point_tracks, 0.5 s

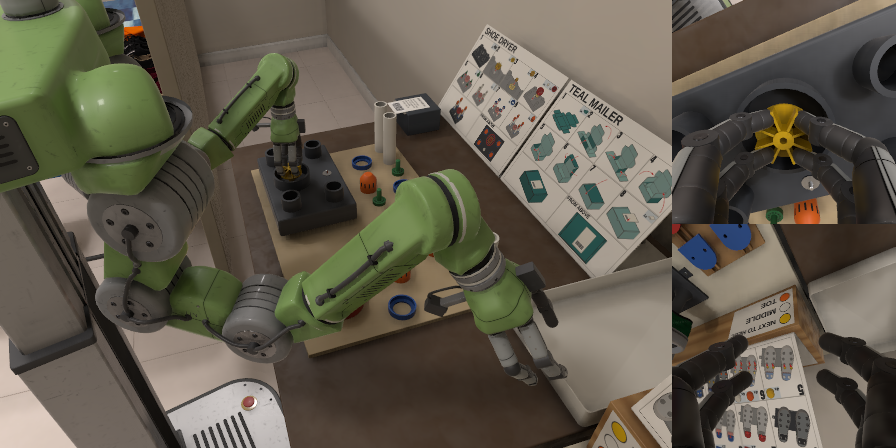R 258 155 646, 61 67 43, 18 -64 75, 60, tips 18 -38 147, 18 38 147, -18 38 147, -18 -38 147. L -117 -145 1312, 5 79 62, 10 -62 78, 15, tips 18 15 145, 18 -16 146, -18 -16 146, -18 16 146. Base. Camera 839, -6 -76 -65
0: (493.8, 287.2, 0.594)
1: (542.5, 372.7, 0.616)
2: (535.1, 320.9, 0.675)
3: (0.018, -0.038, 0.147)
4: (0.018, 0.038, 0.147)
5: (-0.018, 0.038, 0.147)
6: (-0.018, -0.038, 0.147)
10: (284.1, 124.6, 1.239)
11: (290.6, 163.2, 1.326)
12: (288.3, 170.3, 1.299)
13: (0.018, 0.015, 0.145)
14: (0.018, -0.016, 0.146)
15: (-0.018, -0.016, 0.146)
16: (-0.018, 0.016, 0.146)
base: (0.000, 0.000, 0.000)

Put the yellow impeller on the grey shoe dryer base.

0: (493.9, 287.3, 0.594)
1: (542.5, 372.8, 0.616)
2: (535.1, 320.8, 0.675)
10: (284.9, 130.7, 1.249)
11: (290.9, 170.1, 1.331)
12: (289.6, 174.3, 1.315)
13: (0.018, 0.010, 0.144)
14: (0.018, -0.009, 0.144)
15: (-0.018, -0.011, 0.144)
16: (-0.018, 0.010, 0.144)
